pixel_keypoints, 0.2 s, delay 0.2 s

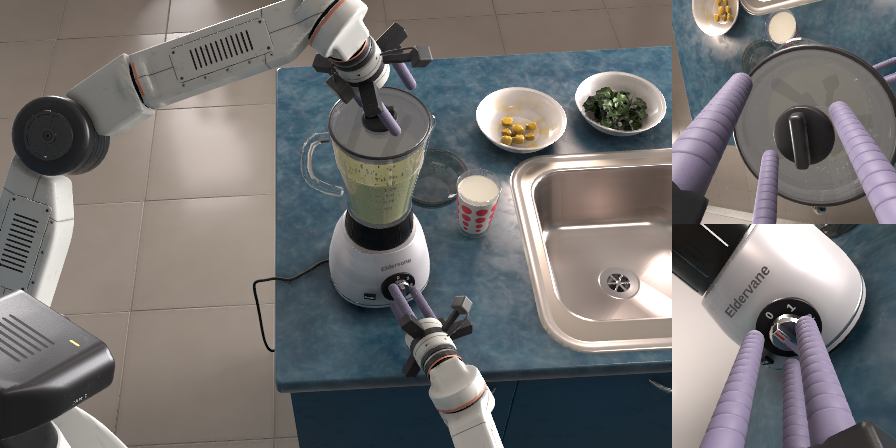R 116 128 1535, -33 -59 74, 94 -30 19, 34. L 82 -185 1341, 38 35 86, 16 88 -44, 76. Camera 2263, -4 -62 -78

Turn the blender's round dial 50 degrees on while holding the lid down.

R592674501557609503572601499 L526268505559368504546289506
